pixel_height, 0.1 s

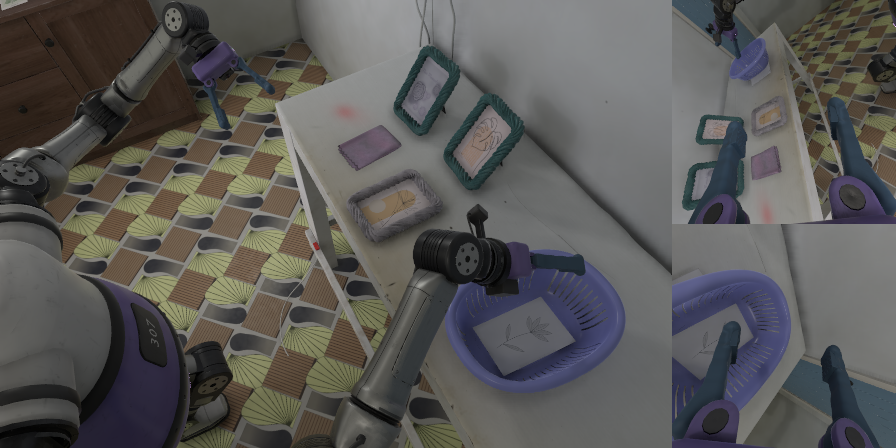R 249 676 360, 77 61 18, 64 -73 -25, 100. L -247 606 726, 53 51 -68, -85 36 -39, 100. Camera 865, -9 81 57, 99 11 0

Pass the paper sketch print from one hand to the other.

R540285146500500500500 L245105259
